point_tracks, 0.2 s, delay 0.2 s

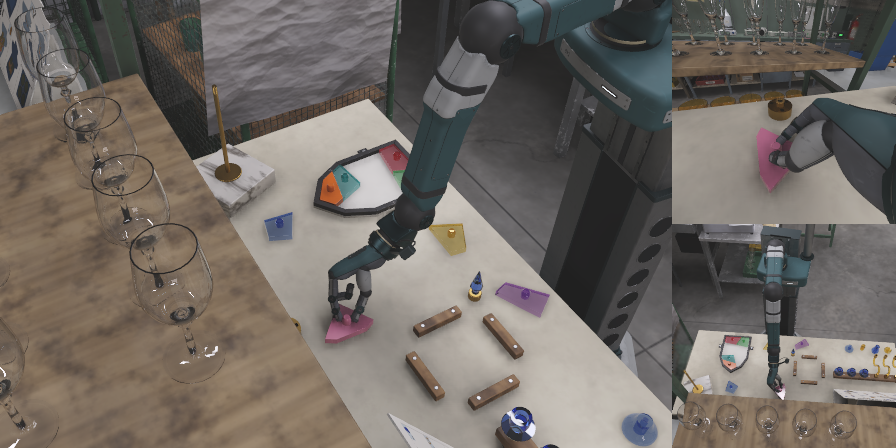R 20 172 1377, -6 98 16, -99 -8 9, 6, tips 14 31 124, 16 60 126, 7 44 66. Camera 1151, -1 -69 -73
0: (349.5, 251.8, 1.357)
1: (352.0, 314.1, 1.376)
2: (338.7, 312.9, 1.378)
3: (0.014, 0.031, 0.124)
4: (0.016, 0.060, 0.126)
5: (0.007, 0.044, 0.066)

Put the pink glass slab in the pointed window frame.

0: (350.4, 244.4, 1.346)
1: (350.8, 307.3, 1.364)
2: (340.2, 306.3, 1.365)
3: (0.015, 0.037, 0.123)
4: (0.017, 0.054, 0.125)
5: (0.007, 0.044, 0.065)
